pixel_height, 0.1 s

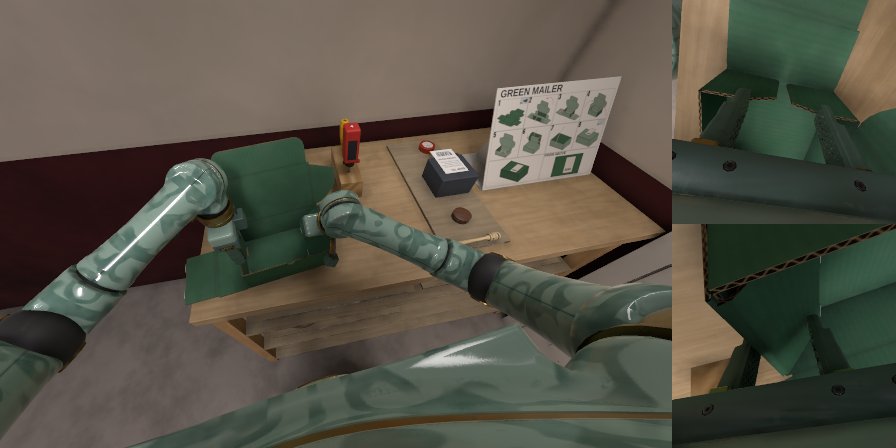R -47 516 378, -29 83 47, -94 -14 -32, 45. L -238 489 301, -2 100 1, -33 -2 94, 64. Base. Head -15 53. Camera 574, 0 80 60, 100 0 0

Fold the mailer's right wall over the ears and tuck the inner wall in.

R319230037504500487499 L238250069498500500502 B500500500 E500500
